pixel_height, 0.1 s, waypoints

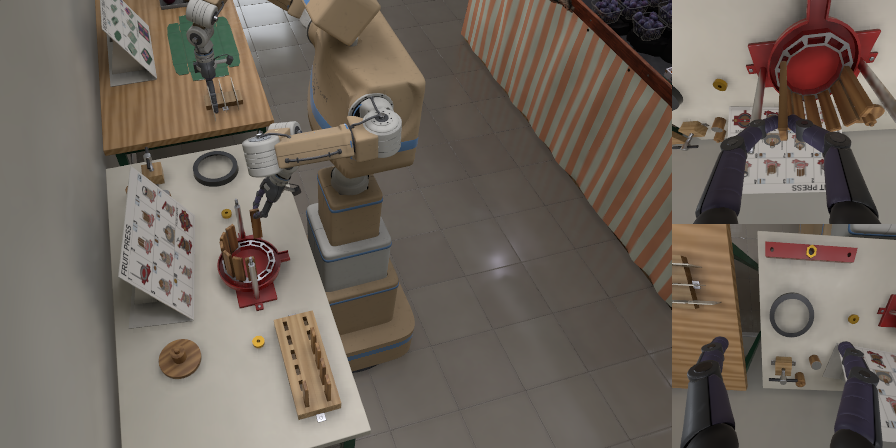R -400 1223 1569, 0 100 0, 29 0 -96, 126, tips 0 -74 146, 0 74 147. L -227 1336 1152, -49 87 -11, 22 0 -97, 4, tips 0 10 146, 0 -11 147. Base. Camera 1537, 1 77 64, 100 -1 0

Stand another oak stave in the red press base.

R211095313500500500500i500500500 L246214185500502499496t500487494i500521490 B501500500
